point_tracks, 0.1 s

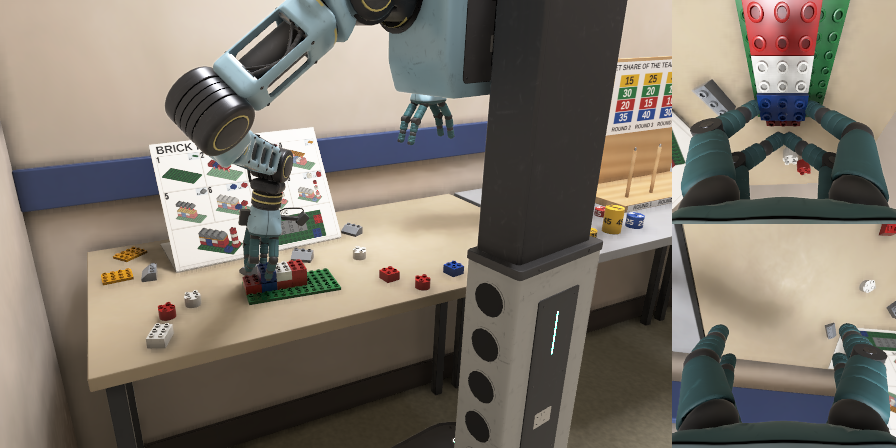R 226 -221 1312, 2 94 35, -84 20 -51, 112, tips 19 -66 131, 19 66 131, -19 66 131, -19 -66 131. L -161 90 1079, -17 94 29, 30 33 -89, 41, tips 19 27 130, 19 -30 131, -19 -5 124, -19 6 124. Base. Camera 510, -2 -94 -35
0: (427.7, 84.7, 1.270)
1: (444.8, 131.3, 1.345)
2: (405.2, 137.4, 1.278)
3: (0.019, -0.066, 0.131)
4: (0.019, 0.066, 0.131)
5: (-0.019, 0.066, 0.131)
6: (-0.019, -0.066, 0.131)
10: (263.9, 211.5, 1.043)
11: (258.9, 273.2, 1.051)
12: (254.0, 261.1, 1.106)
13: (0.019, 0.027, 0.130)
14: (0.019, -0.030, 0.131)
15: (-0.019, -0.005, 0.124)
16: (-0.019, 0.006, 0.124)
base: (0.000, 0.000, 0.000)

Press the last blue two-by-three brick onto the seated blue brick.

0: (427.9, 84.7, 1.270)
1: (445.0, 131.2, 1.345)
2: (405.3, 137.4, 1.278)
10: (264.5, 214.0, 1.045)
11: (258.9, 274.0, 1.060)
12: (255.1, 264.8, 1.101)
13: (0.019, 0.001, 0.122)
14: (0.019, 0.010, 0.114)
15: (-0.019, 0.006, 0.118)
16: (-0.019, -0.006, 0.118)
